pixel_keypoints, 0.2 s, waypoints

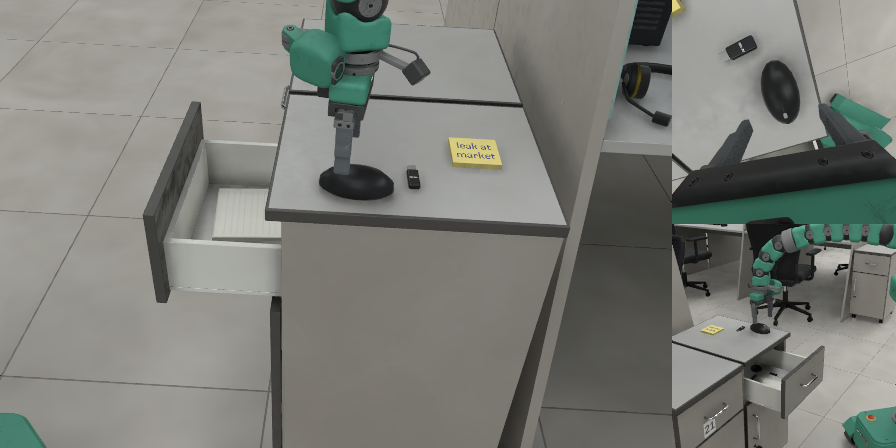R 16 -109 964, -6 79 61, -16 59 -79, 93. Camera 1263, 4 -79 -61

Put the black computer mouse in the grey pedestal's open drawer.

R528279503526367503515428503
